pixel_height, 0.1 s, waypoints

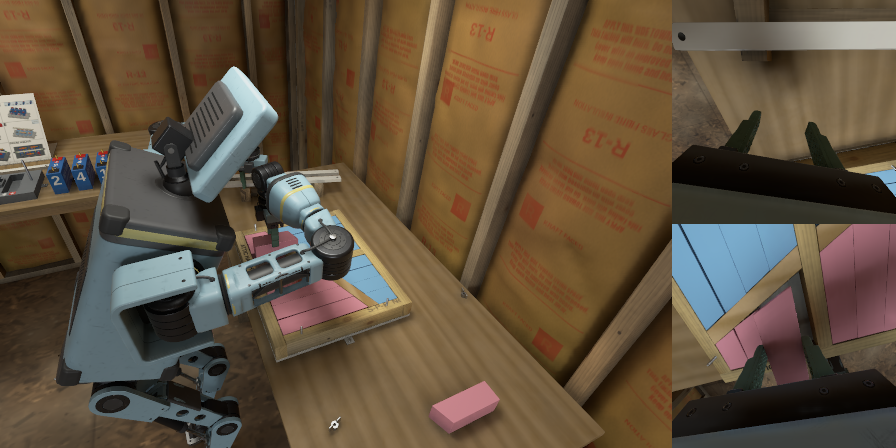R -163 710 890, 0 100 0, 35 0 -94, 49. L -282 733 1226, 0 100 0, 100 0 -6, 63. Base. Camera 843, 2 59 81, 100 -4 0

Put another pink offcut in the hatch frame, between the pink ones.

R271237123500495500498 L252184110501497500500 B500500500
